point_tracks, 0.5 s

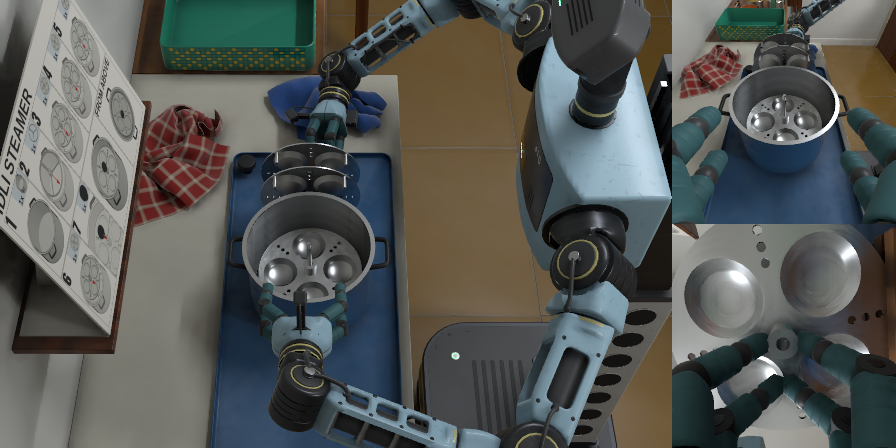R -28 -113 1772, -16 85 -51, 18 53 83, 15, tips 18 -16 130, 19 15 131, -19 4 130, -19 -6 130. L -47 113 1402, 0 -48 87, 100 0 0, 90, tips 19 53 131, 19 -53 131, -19 -53 131, -19 53 131. Base. Camera 1503, 0 -57 -82
0: (330.4, 112.2, 1.833)
1: (318.3, 157.2, 1.757)
2: (321.9, 168.2, 1.787)
3: (0.018, -0.016, 0.130)
4: (0.019, 0.015, 0.131)
5: (-0.019, 0.004, 0.130)
6: (-0.019, -0.006, 0.130)
10: (300.6, 348.4, 1.297)
11: (340.1, 299.8, 1.402)
12: (266.1, 299.6, 1.402)
13: (0.019, 0.053, 0.131)
14: (0.019, -0.053, 0.131)
15: (-0.019, -0.053, 0.131)
16: (-0.019, 0.053, 0.131)
base: (0.000, 0.000, 0.000)

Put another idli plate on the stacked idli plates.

0: (330.4, 76.2, 1.750)
1: (318.6, 133.8, 1.707)
2: (320.8, 138.3, 1.726)
3: (0.018, -0.004, 0.125)
4: (0.019, -0.008, 0.120)
5: (-0.019, -0.015, 0.119)
6: (-0.019, 0.013, 0.119)
10: (300.9, 348.2, 1.297)
11: (340.5, 299.6, 1.402)
12: (266.4, 299.4, 1.401)
15: (-0.019, -0.053, 0.132)
